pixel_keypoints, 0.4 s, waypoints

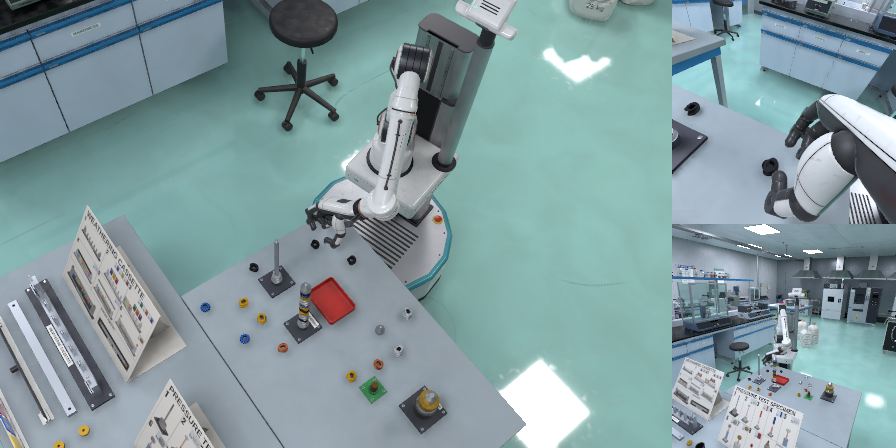R -54 40 2077, -36 70 61, -66 -65 36, 26, tips 24 34 155, 24 100 157, 9 62 105, -14 58 93, -31 56 85. Base. Camera 1805, 8 -54 -84

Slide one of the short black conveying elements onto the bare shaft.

R493484506484529506477517504t500503500i500498500m500501499r500500500l501500500
